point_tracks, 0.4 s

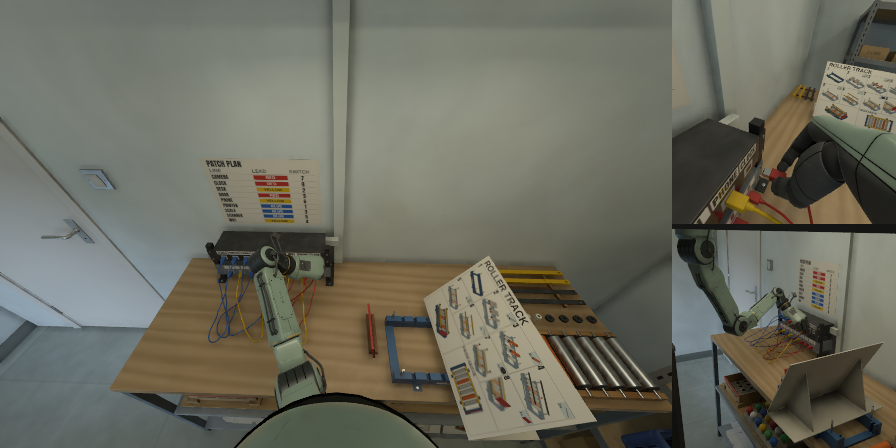R -82 175 905, 4 38 92, 100 -2 -3, 2, tips 19 41 149, 22 70 150, 8 54 76, -14 51 67. Base. Head 0 41. Camera 901, 0 -75 -66
0: (309.4, 261.0, 0.794)
1: (310.9, 268.3, 0.905)
2: (316.6, 268.2, 0.904)
3: (0.019, 0.041, 0.149)
4: (0.022, 0.070, 0.150)
5: (0.008, 0.054, 0.076)
6: (-0.014, 0.051, 0.067)
base: (0.000, 0.000, 0.000)
head: (0.004, 0.722)

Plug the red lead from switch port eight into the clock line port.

0: (309.1, 259.3, 0.800)
1: (310.8, 266.6, 0.911)
2: (315.9, 266.5, 0.910)
3: (0.022, 0.059, 0.143)
4: (0.025, 0.051, 0.143)
5: (0.008, 0.053, 0.076)
6: (-0.014, 0.051, 0.068)
